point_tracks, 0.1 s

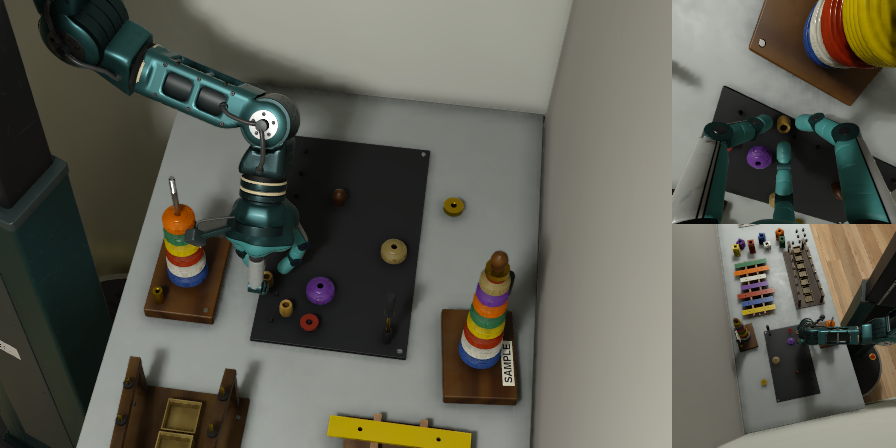R -97 64 1554, -1 59 81, 17 -79 59, 33, tips 0 -25 153, 21 12 153, -22 12 153. Base. Camera 1332, 1 -59 -81
0: (261.2, 217.4, 1.458)
1: (260.9, 284.8, 1.539)
2: (268.9, 253.7, 1.570)
3: (0.000, -0.025, 0.153)
4: (0.021, 0.012, 0.153)
5: (-0.022, 0.012, 0.153)
base: (0.000, 0.000, 0.000)

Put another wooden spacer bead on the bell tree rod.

0: (261.1, 224.2, 1.469)
1: (261.5, 288.1, 1.552)
2: (268.2, 262.3, 1.578)
3: (0.000, -0.020, 0.153)
4: (0.016, 0.009, 0.153)
5: (-0.017, 0.009, 0.153)
base: (0.000, 0.000, 0.001)
